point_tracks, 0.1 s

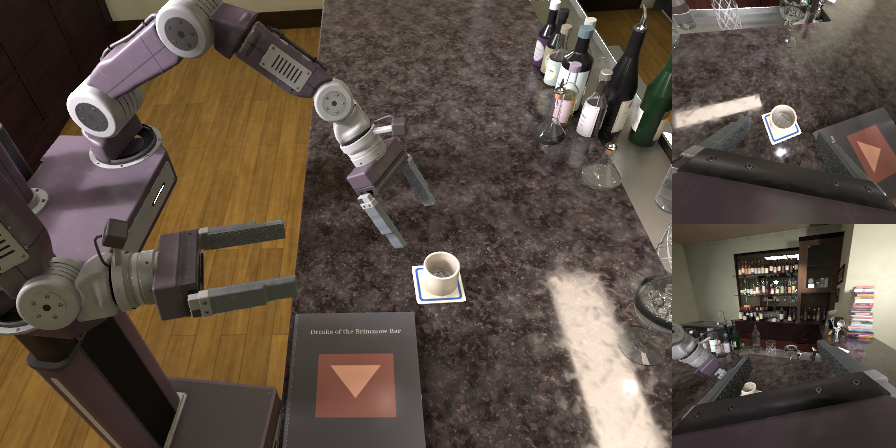R -68 40 651, 98 -15 14, 20 52 -83, 110. L 141 -8 976, 56 76 34, -53 64 -56, 110. Camera 861, -7 -69 -72
0: (179.3, 271.5, 0.634)
1: (274.0, 227.5, 0.705)
2: (286.3, 288.5, 0.597)
10: (377.2, 166.5, 0.935)
11: (395.4, 241.9, 0.940)
12: (427.3, 196.7, 1.012)

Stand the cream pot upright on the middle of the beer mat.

done
